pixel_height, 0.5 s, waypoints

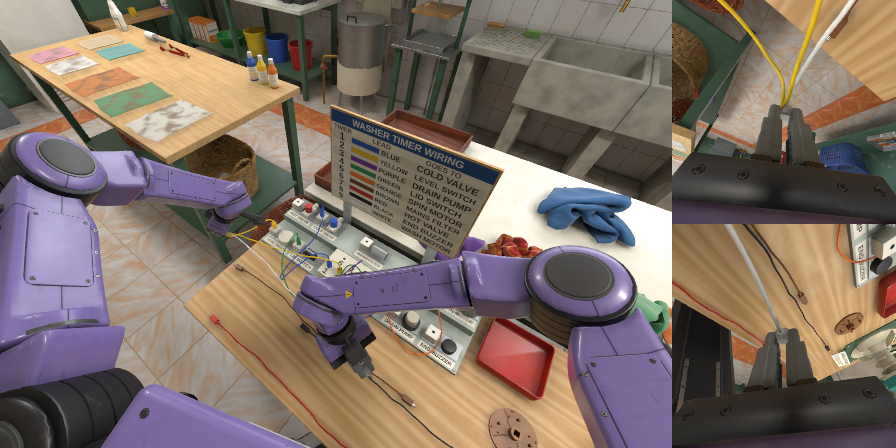R 56 629 162, 39 88 -27, 83 -21 52, 12. L -340 650 537, -45 86 25, -25 15 -96, 12. Base. Camera 797, 0 76 65, 100 0 0

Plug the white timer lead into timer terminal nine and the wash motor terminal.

R358362169500500500488 L216227146500500500488 B500500500
